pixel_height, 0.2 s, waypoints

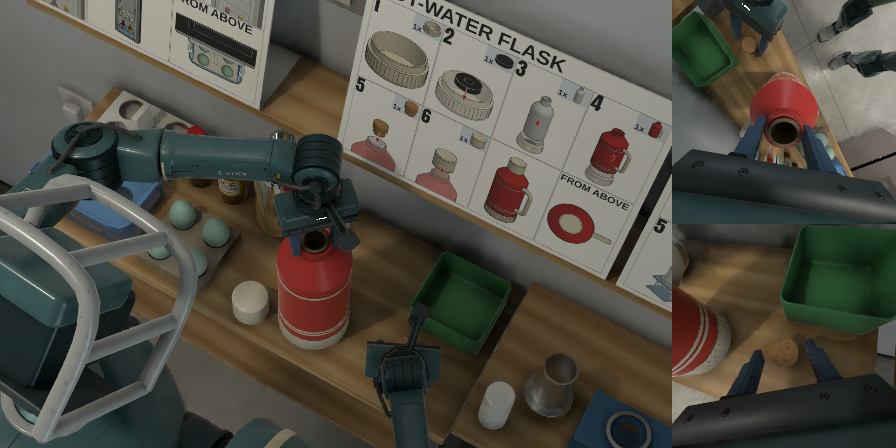R 148 1628 758, 6 80 60, 100 -2 -8, 57. L 8 1413 827, -1 100 1, -96 0 -28, 49. Base. Camera 1665, 2 85 52, 100 -3 0

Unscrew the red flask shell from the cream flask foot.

R400347038500500500500 L315246234500496500489
